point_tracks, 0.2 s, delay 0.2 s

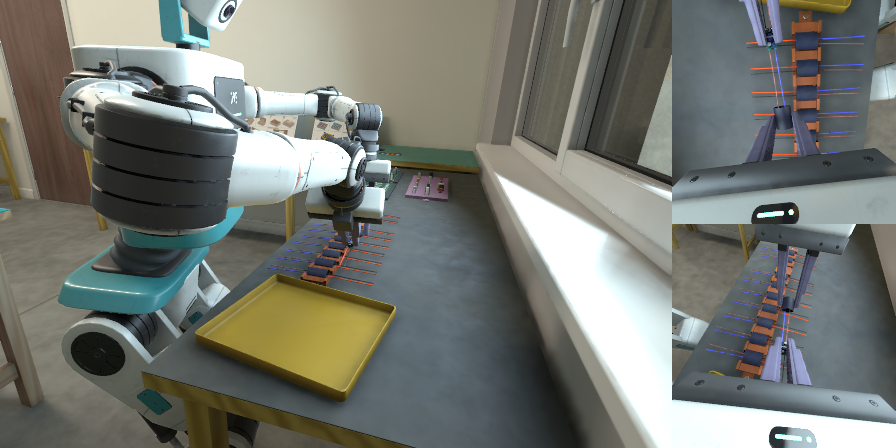R 30 30 751, 9 46 88, 98 9 -15, 10. L 53 11 883, -5 97 25, -98 -9 16, 30. Base. Camera 378, 3 -94 -34
0: (345.6, 208.7, 0.645)
1: (342.5, 236.7, 0.754)
2: (356.9, 238.1, 0.749)
10: (360.3, 178.2, 0.854)
11: (346.6, 226.7, 0.887)
12: (367.2, 228.7, 0.879)
base: (0.000, 0.000, 0.000)

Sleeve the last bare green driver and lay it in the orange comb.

0: (347.7, 206.3, 0.679)
1: (345.0, 233.5, 0.787)
2: (357.6, 234.7, 0.783)
10: (358.7, 179.6, 0.822)
11: (345.1, 229.9, 0.855)
12: (365.3, 231.8, 0.847)
